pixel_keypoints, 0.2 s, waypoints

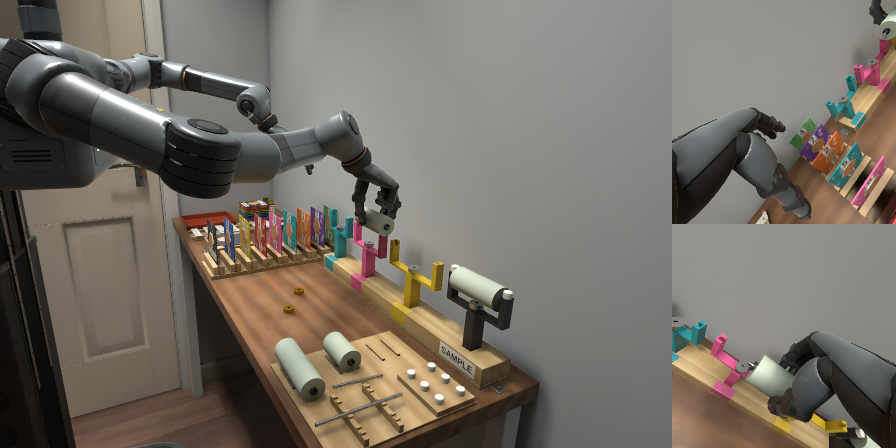R 87 -15 978, -2 96 29, 89 -12 44, 38, tips 17 18 123, 26 72 125, 6 72 124, -14 42 57. L -138 -161 1294, -2 96 29, -99 3 -16, 96, tips 17 13 122, 29 -106 123, 6 -107 125, -18 -107 121. Base. Camera 476, 2 -96 -29

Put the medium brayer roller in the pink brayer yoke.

R537409547527486549543483541t502520496i499490498m500491497r500500500 L453357500 B500500500
